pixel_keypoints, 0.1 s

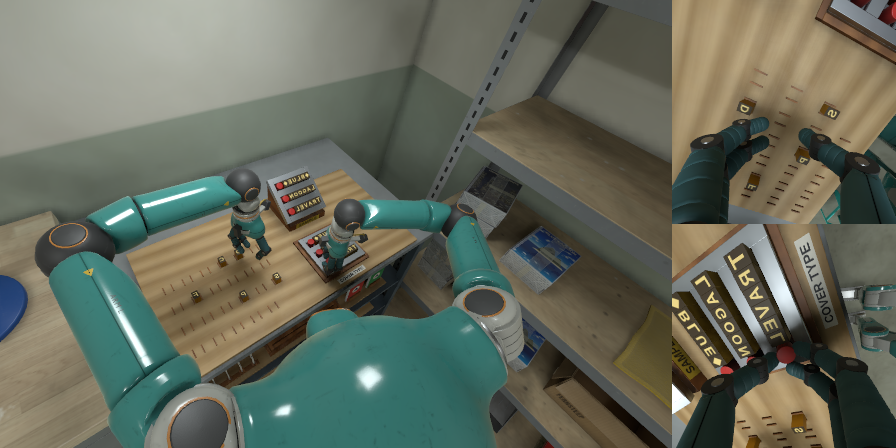R -24 103 912, -23 53 81, 24 84 -48, 10, tips 0 -14 145, 12 17 147, -12 9 144. L -225 71 842, -13 65 75, 85 46 -25, 32, tips 0 25 145, 12 -24 146, -12 -24 147. Base. Camera 1657, 14 -65 -75

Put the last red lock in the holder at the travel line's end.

R499521505490549501492558505t500505498i500490497m500500500 L411494500422544501409532499t500500500i500501500m500500500 B500500500
